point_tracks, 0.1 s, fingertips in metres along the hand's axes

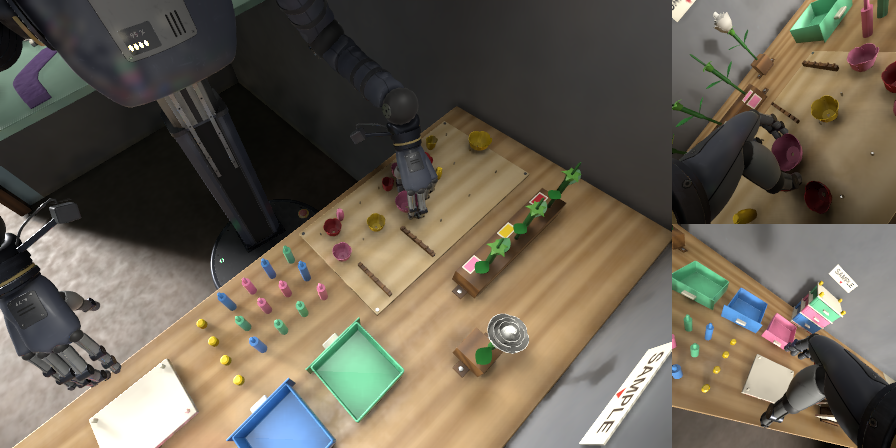R -365 174 557, 10 51 85, 54 70 -48, 96, tips 15 -12 123, 21 106 124, 4 106 125, -13 107 122, -28 104 102. L 170 -55 852, 9 52 85, -31 -80 52, 64, tips 15 -8 124, 24 -86 126, 6 -87 125, -10 -40 66, -21 -39 60. Base. Camera 742, -10 -51 -85
0: (37.7, 311.7, 0.454)
1: (92.0, 305.0, 0.584)
2: (108.6, 368.3, 0.529)
3 thumb: (0.015, -0.012, 0.123)
4 index: (0.021, 0.106, 0.124)
5 middle: (0.004, 0.106, 0.125)
6 ring: (-0.013, 0.107, 0.122)
7 little: (-0.028, 0.104, 0.102)
10: (410.7, 167.1, 0.750)
11: (399.3, 186.7, 0.874)
12: (413.8, 213.7, 0.831)
13 thumb: (0.015, -0.008, 0.124)
14 index: (0.024, -0.086, 0.126)
15 middle: (0.006, -0.087, 0.125)
16 ring: (-0.010, -0.040, 0.066)
17 little: (-0.021, -0.039, 0.060)
base: (0.000, 0.000, 0.000)

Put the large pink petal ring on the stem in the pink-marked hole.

0: (37.7, 311.6, 0.454)
1: (92.0, 304.9, 0.584)
2: (108.6, 368.3, 0.529)
10: (410.6, 167.0, 0.750)
11: (399.8, 187.6, 0.872)
12: (413.3, 212.6, 0.832)
13 thumb: (0.015, -0.014, 0.124)
14 index: (0.024, -0.082, 0.126)
15 middle: (0.006, -0.082, 0.125)
17 little: (-0.021, -0.039, 0.059)
